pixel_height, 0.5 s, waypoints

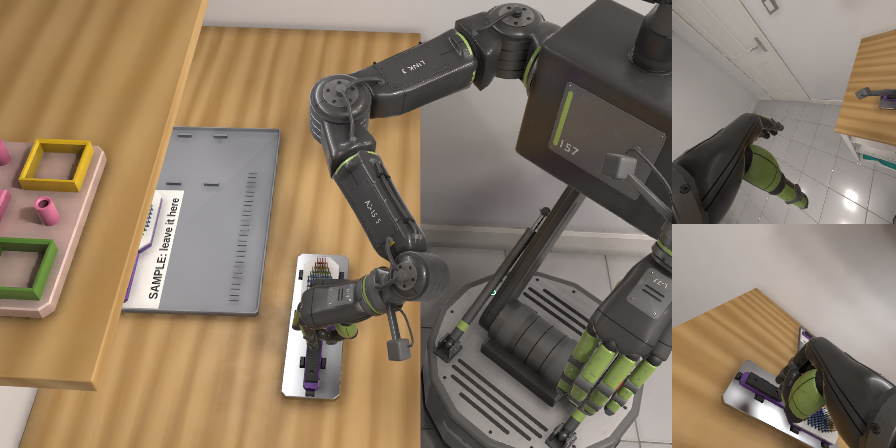R -43 1010 560, -22 98 1, -97 -22 7, 0, tips 21 44 80, 17 48 124, 6 43 75, -10 40 66, -22 39 60. L 279 736 392, 0 100 0, 70 0 71, 96, tips 15 12 123, 21 -106 124, 4 -106 125, -13 -107 122, -28 -104 102. Base. Camera 1087, -1 79 61, 100 1 0

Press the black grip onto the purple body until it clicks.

R311352158499500482500t500500500i500500500m500500500r500500500l500500500 L600352351 B500500500
